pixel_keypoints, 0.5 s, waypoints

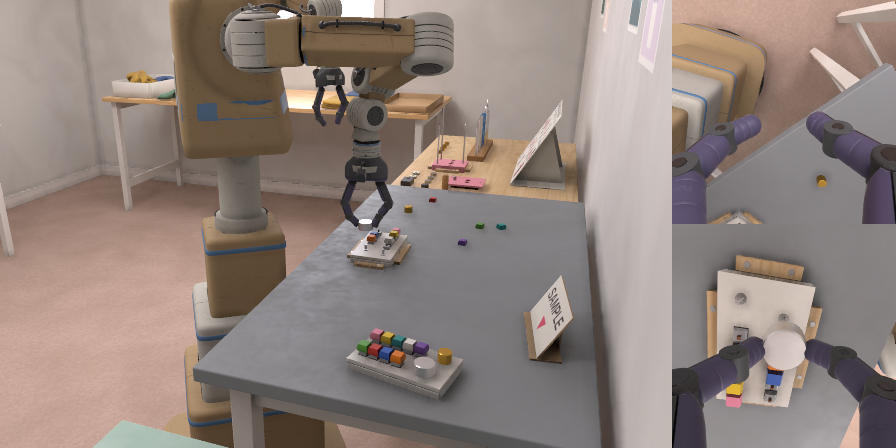R 66 -7 1333, 1 94 34, -97 -7 21, 25, tips 0 -21 145, 0 21 146. L -16 -301 1756, 0 94 35, 83 -20 53, 32, tips 0 24 147, 0 -24 147. Base. Camera 1378, -1 -94 -34

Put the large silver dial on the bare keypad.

R529435508536514509522512507t500528486i500460477 L493281500502342501485345499i500500500 B500500500
